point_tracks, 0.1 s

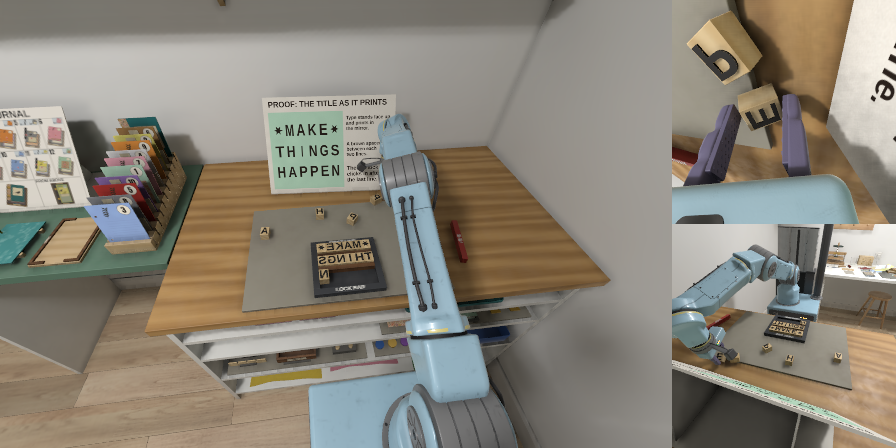R 170 -110 926, -1 84 54, -23 -53 82, 39. Camera 620, 0 -69 -72
0: (390.5, 154.8, 0.861)
1: (389.6, 193.9, 0.902)
2: (383.0, 186.2, 0.950)

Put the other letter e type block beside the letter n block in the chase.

0: (390.5, 154.8, 0.861)
1: (387.4, 191.3, 0.918)
2: (385.1, 188.7, 0.934)
